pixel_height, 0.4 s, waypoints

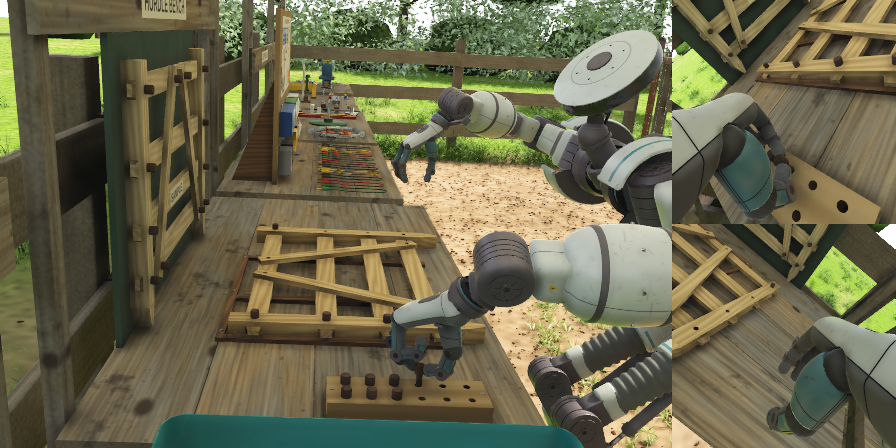R 267 429 1970, 1 100 0, -98 1 -19, 52, tips 21 22 153, 30 94 155, 5 94 155. L 160 534 950, -3 100 1, 85 3 -53, 3, tips 24 -40 133, 27 -73 135, 9 -54 82. Base. Camera 588, 1 29 96, 100 -5 0

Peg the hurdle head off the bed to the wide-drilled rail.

R415175159500500500499t500500500i500500500m500500500 L418333105500500500497t500498499i501502499m500500500 B500500500
